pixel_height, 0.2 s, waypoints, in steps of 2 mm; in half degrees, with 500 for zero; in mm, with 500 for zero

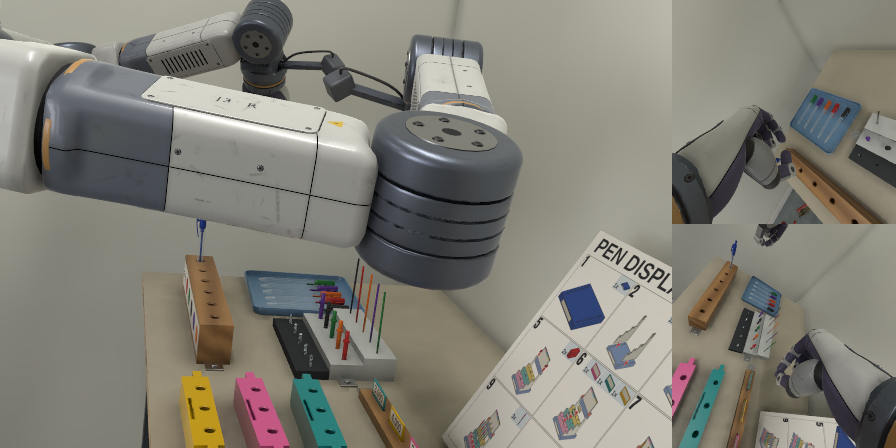R 102 238 974, 0 100 0, 6 0 100, 0, tips 16 41 122, 17 51 122, 6 43 72, -10 40 65, -21 39 58. L -72 238 1286, -9 99 -7, -25 -9 -97, 6, tips 17 -30 106, 19 -59 107, 6 -43 73, -10 -40 66, -21 -39 59. Camera 1245, 3 23 97, 99 -13 0

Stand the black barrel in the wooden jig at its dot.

R397236501500499500500t499494502i499506502m500500500r500500500l501500500 L291191488499483501499t500500500i499499500m500500499r500500499l500500500
